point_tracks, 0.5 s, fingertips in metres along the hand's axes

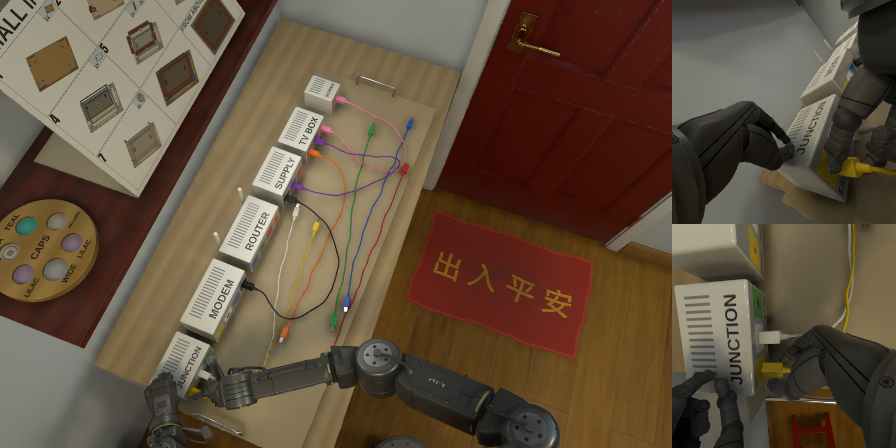R -316 399 1286, -85 39 35, 38 0 92, 14, tips 13 20 105, 13 58 105, 5 36 61, -9 34 53, -18 33 49. L -377 363 1263, -17 -6 98, 26 96 10, 0, tips 15 -36 101, 13 -51 105, 6 -37 62, -8 -34 55, -18 -33 50. Base. Camera 1397, 3 -41 -91
0: (240.3, 378.6, 1.244)
1: (195.3, 395.7, 1.270)
2: (204.2, 391.5, 1.302)
3 thumb: (0.013, 0.020, 0.105)
4 index: (0.013, 0.058, 0.105)
5 middle: (0.005, 0.036, 0.061)
6 ring: (-0.009, 0.034, 0.053)
7 little: (-0.018, 0.033, 0.049)
10: (163.7, 400.8, 1.145)
11: (171.9, 385.3, 1.264)
12: (169.3, 377.2, 1.262)
13 thumb: (0.015, -0.036, 0.101)
14 index: (0.013, -0.051, 0.105)
15 middle: (0.006, -0.037, 0.062)
16 ring: (-0.008, -0.034, 0.055)
17 little: (-0.018, -0.033, 0.050)
base: (0.000, 0.000, 0.000)

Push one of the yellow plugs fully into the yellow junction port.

0: (246.8, 380.8, 1.247)
1: (201.5, 397.7, 1.272)
2: (208.4, 393.8, 1.299)
3 thumb: (0.013, 0.025, 0.104)
4 index: (0.012, 0.055, 0.105)
5 middle: (0.005, 0.036, 0.063)
6 ring: (-0.008, 0.033, 0.058)
7 little: (-0.017, 0.032, 0.050)
10: (165.3, 400.6, 1.156)
11: (175.2, 391.8, 1.276)
12: (168.9, 371.6, 1.272)
13 thumb: (0.012, -0.001, 0.105)
16 ring: (-0.008, -0.033, 0.055)
17 little: (-0.018, -0.033, 0.051)
